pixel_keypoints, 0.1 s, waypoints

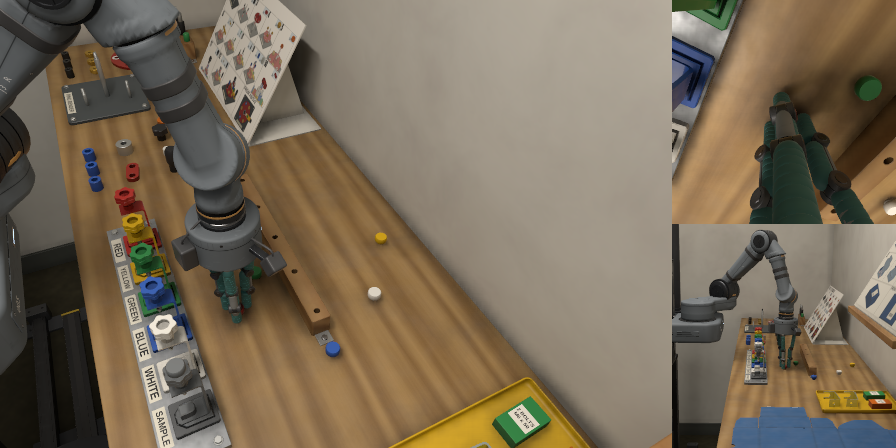R -162 133 798, -4 73 68, -15 -68 72, 21. Base. Camera 672, 4 -73 -69

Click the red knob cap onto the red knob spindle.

R392545500400628510400612491 B500500500
